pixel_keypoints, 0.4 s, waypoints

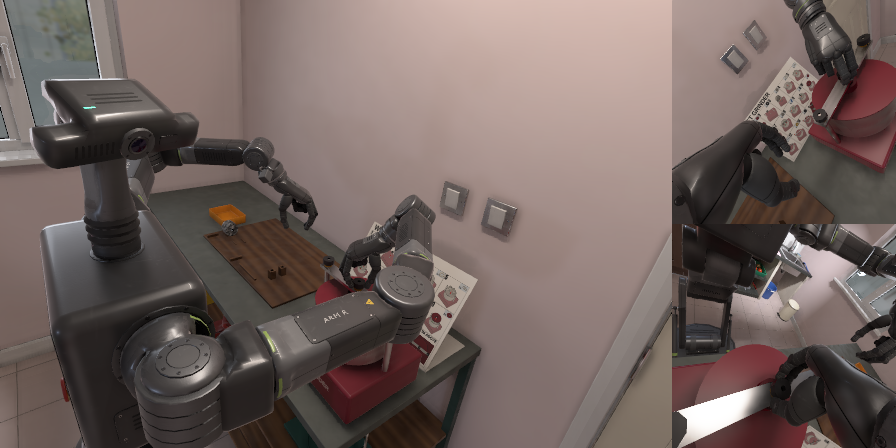R 57 145 934, -9 89 44, -99 -13 7, 23, tips 16 27 124, 24 65 125, 6 66 125, -10 42 56, -22 41 51. L -112 1 1063, -9 90 43, -99 -1 -17, 41, tips 15 -19 124, 24 -75 126, 7 -75 125, -10 -40 66, -22 -39 60. Base. Camera 812, 8 -90 -43

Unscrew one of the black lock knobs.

R527521501530585505511584495t500498500i500501500m500501500l500500500 L462439501447499500472499501t500500500i500501500m500500500r500500501l500500500 B500500500
